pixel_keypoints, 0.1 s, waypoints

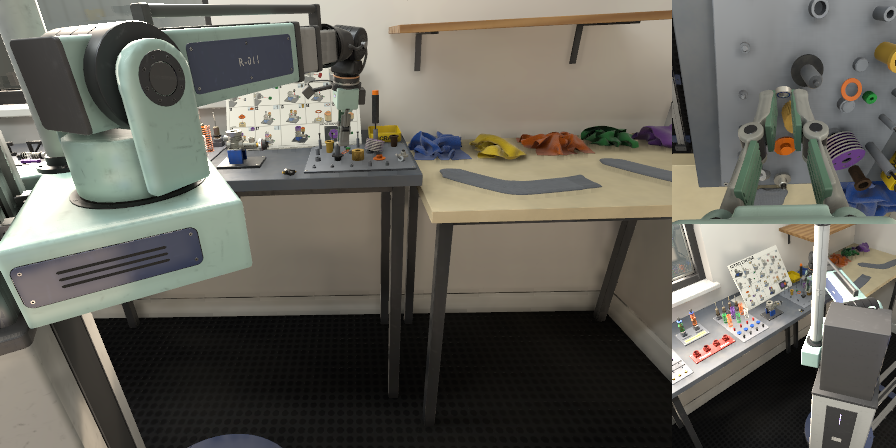R 19 -222 1003, -4 83 56, -17 -56 81, 12. Base. Camera 1161, -5 -90 -44

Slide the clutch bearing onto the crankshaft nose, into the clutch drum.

R500304526482370521482365512 B500500500
